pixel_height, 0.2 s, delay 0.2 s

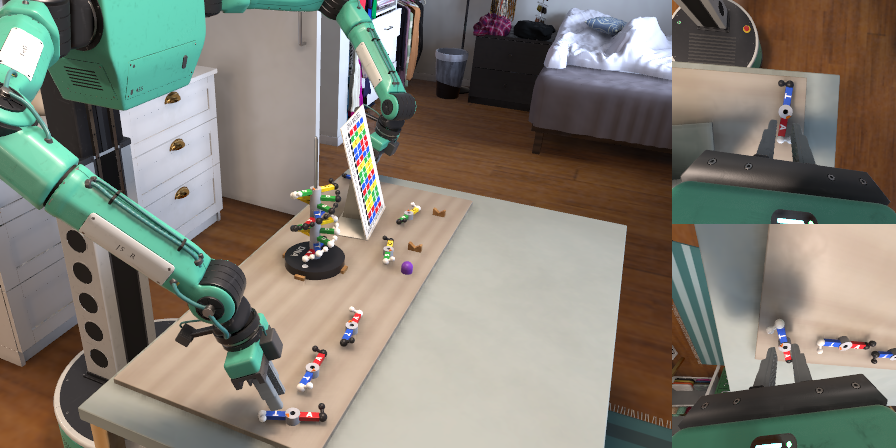R -76 706 737, 38 93 -1, 3 0 100, 21. L 111 705 1640, -32 93 19, 51 0 86, 21. Base. Camera 770, 1 48 88, 100 -3 0

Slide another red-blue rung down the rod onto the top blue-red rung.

R275408036 L368167065500500500500 B500500500
